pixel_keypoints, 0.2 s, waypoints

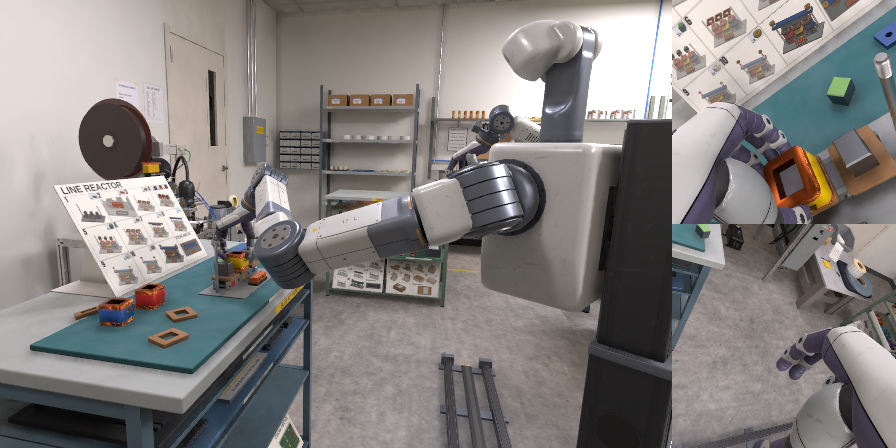R 400 -129 1325, -2 98 18, -66 -15 73, 66, tips 15 6 125, 24 87 126, 6 87 126, -9 40 66, -21 39 60. L -262 78 1098, -1 98 21, 98 5 -20, 46, tips 15 -15 124, 21 -76 125, 4 -77 126, -12 -67 121, -28 -71 109. Base. Camera 1223, 2 -98 -18

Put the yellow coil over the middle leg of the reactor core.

R627381500t500500500i500501500m500500500r500500500l499500499 L398477500412545499387541501t500504500i500496500m500496500r500495500l500495500 B500500500
